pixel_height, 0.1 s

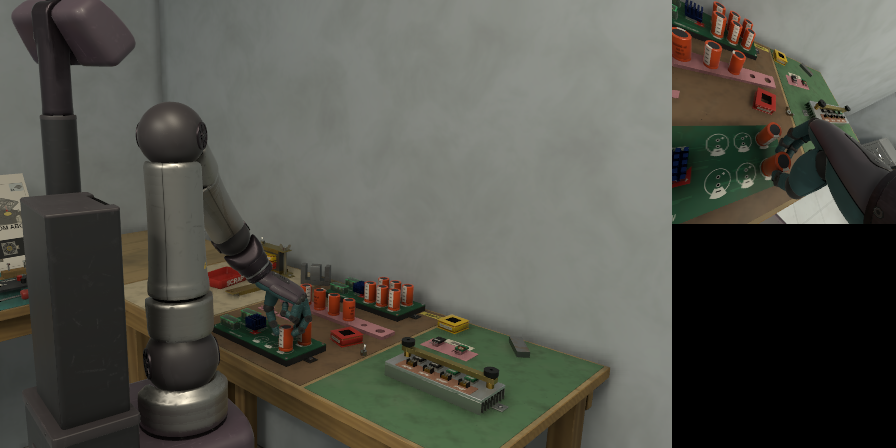R -91 511 1250, 0 100 0, 99 0 12, 21, tips 14 27 124, 24 63 125, 5 62 124, -10 43 55, -22 42 51. Base. Camera 574, 1 22 98, 100 -2 0

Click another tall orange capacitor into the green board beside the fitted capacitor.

R285335049500500500486t503530489i497485494m500488495r500500500l500500500
